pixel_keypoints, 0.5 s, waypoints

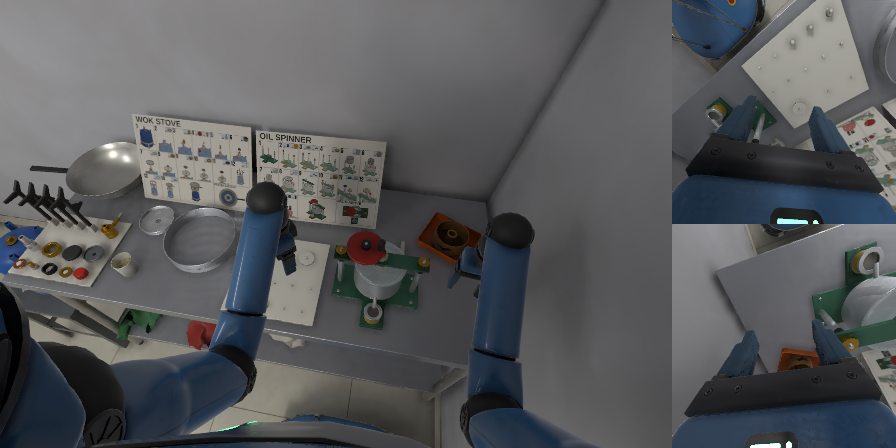R 318 147 787, 0 59 81, -96 -22 16, 75. L -136 84 832, 0 58 81, -56 -67 48, 75. Base. Camera 951, 0 -58 -81

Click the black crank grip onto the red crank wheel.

done
